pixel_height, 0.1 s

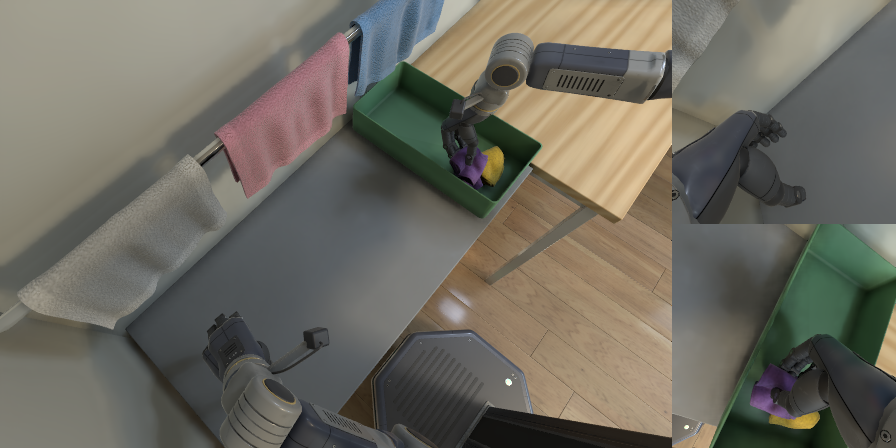R 264 691 454, 30 83 -46, -55 55 63, 14, tips 16 32 124, 21 61 126, 4 62 125, -12 56 122, -28 57 109. L -158 651 56, -1 100 0, 67 0 -74, 74, tips 15 -3 124, 21 -91 125, 4 -92 125, -13 -92 122, -28 -93 108. Camera 775, -2 92 40, 100 3 0

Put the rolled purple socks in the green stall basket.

R458157076500500500496t500503500i500498499m500499500r500500500l500500500 L252344124500500500501t500499500i500499500m500500500r501500500l500500500
